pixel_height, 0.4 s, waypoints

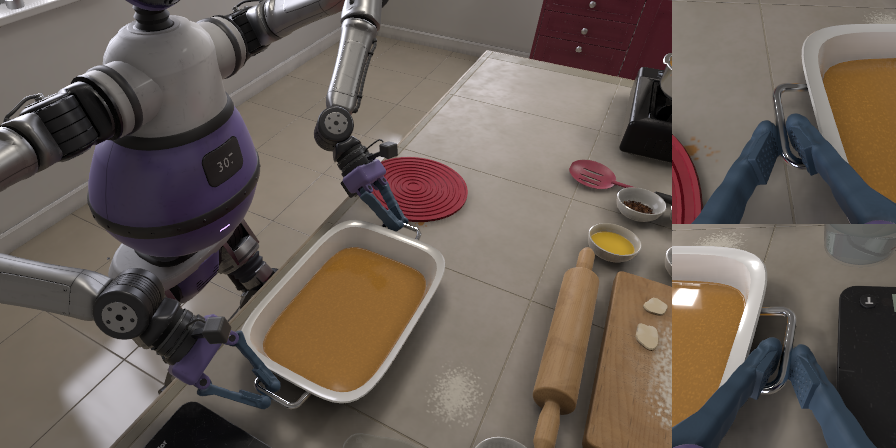R -97 619 383, 76 61 -21, -49 33 -81, 7. L 111 618 730, 56 60 -57, -48 -33 -82, 7. Camera 675, 0 65 76, 100 0 0

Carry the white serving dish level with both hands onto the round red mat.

R259374092500500500493 L396206092500501500493
